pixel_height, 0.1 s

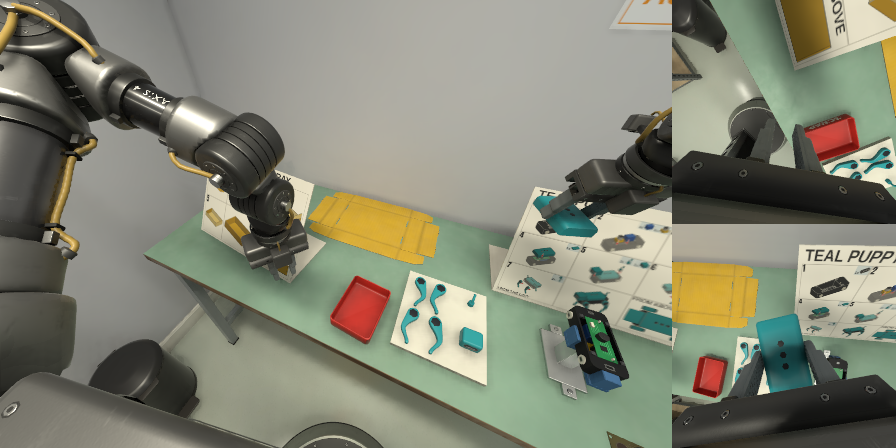R 427 283 334, 4 93 38, 99 0 -10, 55. L -113 424 306, -1 100 6, 90 -2 44, 25. Base. Camera 606, 0 68 73, 100 0 0

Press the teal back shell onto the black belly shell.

R566211323500500500490 L283270182500500500500 B501500440
